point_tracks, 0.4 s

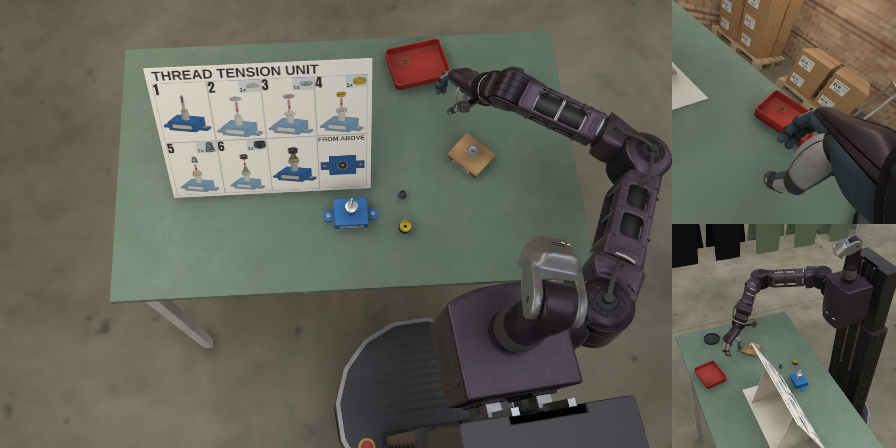R 238 -265 1377, -25 39 89, -32 -90 30, 38, tips 13 16 104, 20 66 105, 5 67 105, -8 34 55, -18 33 50. Base. Camera 1278, 0 -33 -94
0: (470.2, 65.8, 1.271)
1: (450.9, 110.9, 1.369)
2: (440.8, 88.4, 1.386)
3: (0.013, 0.016, 0.104)
4: (0.020, 0.066, 0.105)
5: (0.005, 0.067, 0.105)
6: (-0.008, 0.034, 0.055)
7: (-0.018, 0.033, 0.050)
base: (0.000, 0.000, 0.000)

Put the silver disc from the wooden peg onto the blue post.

0: (479.8, 88.5, 1.246)
1: (470.3, 131.6, 1.348)
2: (453.7, 111.3, 1.364)
3: (0.013, 0.014, 0.104)
4: (0.020, 0.064, 0.105)
5: (0.005, 0.064, 0.105)
6: (-0.008, 0.034, 0.056)
